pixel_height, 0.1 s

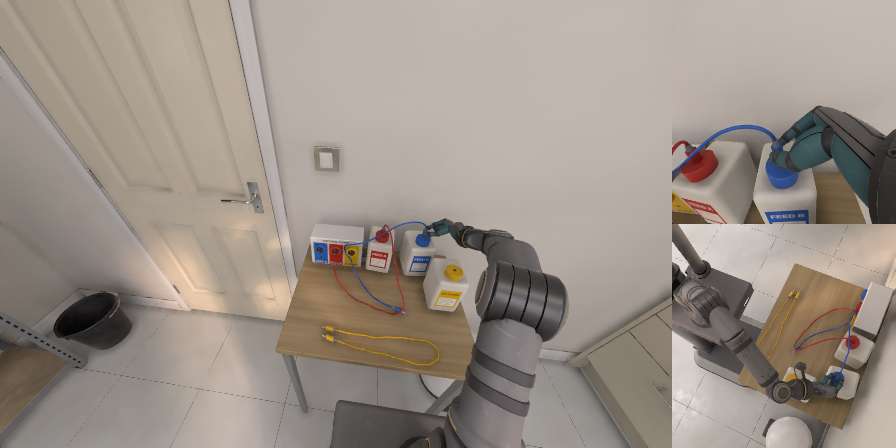R 309 496 581, -73 60 33, 38 -5 92, 3, tips 13 29 104, 13 51 106, 6 38 53. Base. Camera 699, 0 62 78, 100 0 0

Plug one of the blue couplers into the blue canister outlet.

R426231200500500500497t502513496i502487496m500500500 B500500500
